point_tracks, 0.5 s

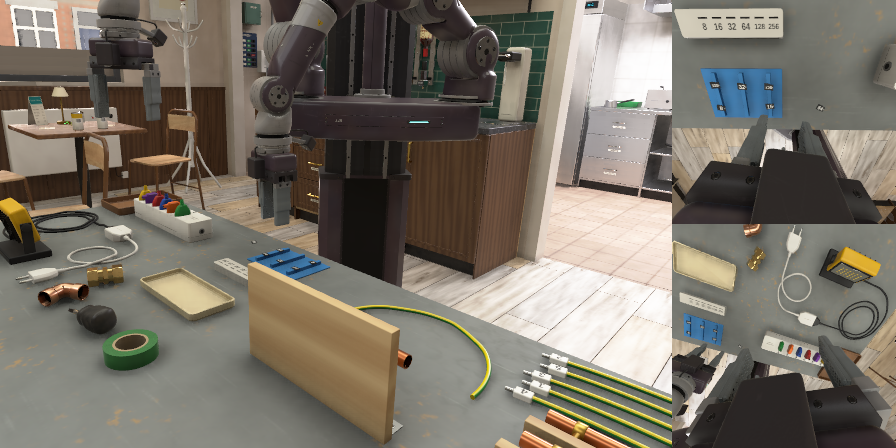R -374 -200 867, -3 96 29, -97 -10 22, 94. L -118 -17 934, -1 95 30, -57 -25 78, 46. Camera 336, 3 -95 -30
0: (119.6, 39.6, 0.832)
1: (154.4, 112.8, 0.854)
2: (98.7, 109.6, 0.879)
10: (272.1, 152.1, 0.898)
11: (266.0, 210.3, 0.959)
12: (282.1, 218.4, 0.908)

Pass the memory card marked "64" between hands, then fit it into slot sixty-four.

0: (119.6, 39.6, 0.832)
1: (154.5, 112.7, 0.854)
2: (98.8, 109.6, 0.880)
10: (249.8, 165.2, 0.948)
11: (247.4, 219.2, 1.012)
12: (255.5, 228.4, 0.955)
